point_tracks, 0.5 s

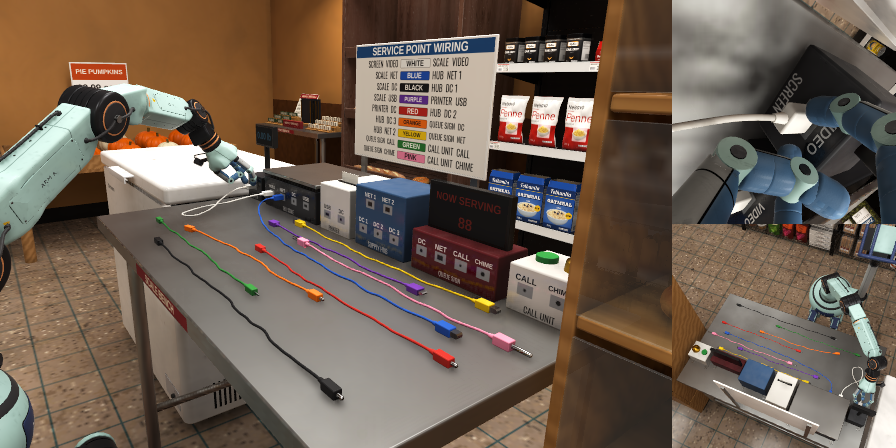R -269 -117 1473, 48 66 58, 64 -71 29, 36, tips 0 28 102, 21 13 147, -20 16 148. Base. Camera 1153, 1 -96 -28
0: (218.4, 152.7, 1.404)
1: (236.8, 189.7, 1.465)
2: (250.0, 176.5, 1.481)
3: (0.000, 0.028, 0.102)
4: (0.021, 0.013, 0.147)
5: (-0.020, 0.016, 0.148)
base: (0.000, 0.000, 0.000)

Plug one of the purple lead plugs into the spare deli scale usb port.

0: (215.1, 150.1, 1.315)
1: (231.2, 188.9, 1.387)
2: (242.2, 174.5, 1.412)
5: (-0.021, 0.013, 0.147)
